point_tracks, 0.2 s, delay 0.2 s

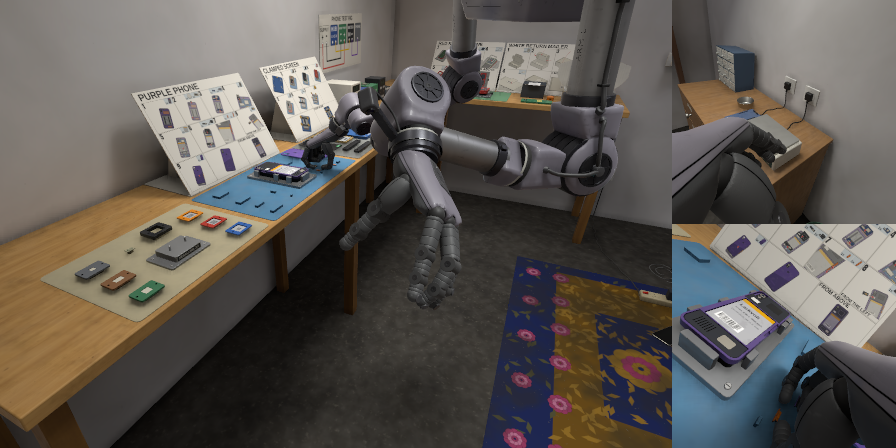R -56 -173 1277, -1 90 43, -94 -16 30, 7, tips 15 30 109, 22 62 110, 5 43 74, -11 40 66, -27 38 59. L 51 45 444, -54 84 3, -61 -42 67, 96, tips 15 12 123, 26 -105 124, 5 -106 125, -16 -106 122, -40 -102 103. Base. Camera 457, -1 -88 -48
0: (317.3, 131.1, 1.225)
1: (321.4, 169.2, 1.273)
2: (313.5, 168.2, 1.281)
3: (0.015, 0.030, 0.109)
4: (0.022, 0.062, 0.110)
5: (0.005, 0.043, 0.074)
6: (-0.011, 0.040, 0.066)
7: (-0.027, 0.038, 0.059)
10: (440.8, 172.8, 0.440)
11: (348.0, 240.6, 0.483)
12: (420.6, 292.0, 0.405)
13: (0.015, 0.012, 0.123)
14: (0.026, -0.105, 0.124)
15: (0.005, -0.106, 0.125)
16: (-0.016, -0.106, 0.122)
17: (-0.040, -0.102, 0.103)
base: (0.000, 0.000, 0.000)

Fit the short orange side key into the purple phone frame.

0: (316.2, 128.5, 1.222)
1: (320.9, 166.3, 1.274)
2: (313.4, 166.4, 1.274)
3: (0.015, 0.032, 0.109)
4: (0.022, 0.060, 0.110)
5: (0.005, 0.043, 0.073)
7: (-0.027, 0.038, 0.058)
10: (440.7, 172.9, 0.441)
11: (348.0, 240.5, 0.483)
12: (420.5, 291.9, 0.405)
